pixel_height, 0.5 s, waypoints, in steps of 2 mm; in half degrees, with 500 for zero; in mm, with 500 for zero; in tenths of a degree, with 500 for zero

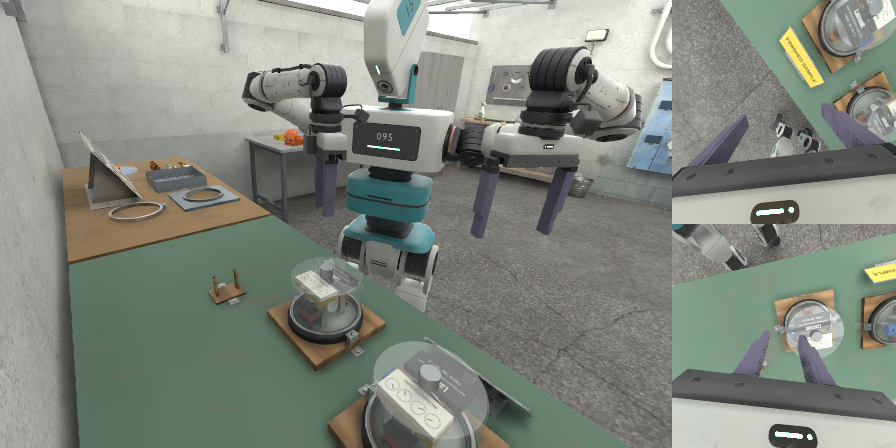R -18 254 662, 0 100 0, 33 0 -94, 50. L 329 229 514, 0 100 0, -98 0 -19, 128. Base. Camera 1363, 1 41 91, 100 -3 0

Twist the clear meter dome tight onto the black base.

done
